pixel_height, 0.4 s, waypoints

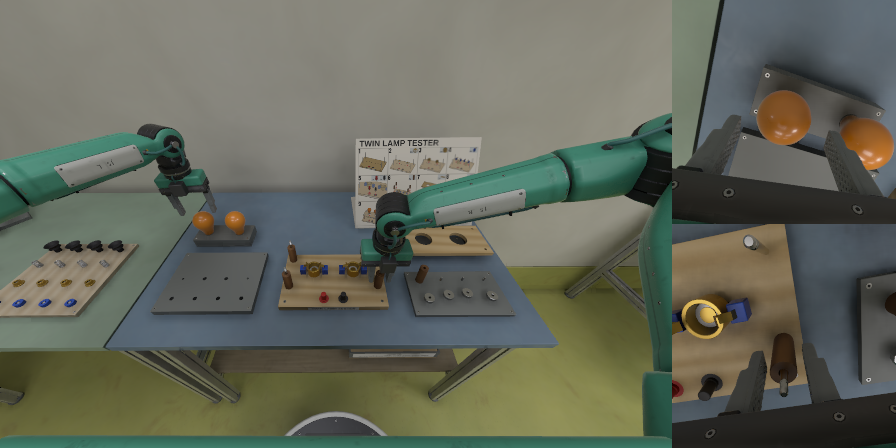R 114 492 337, 0 100 0, 100 0 1, 34. L -417 424 530, 0 100 -1, 99 0 17, 79. Base. Head 0 42. Camera 552, 0 67 74, 100 0 0

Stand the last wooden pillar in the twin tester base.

R380270086500500500500 L197208129500500500500 B500500500 E499500
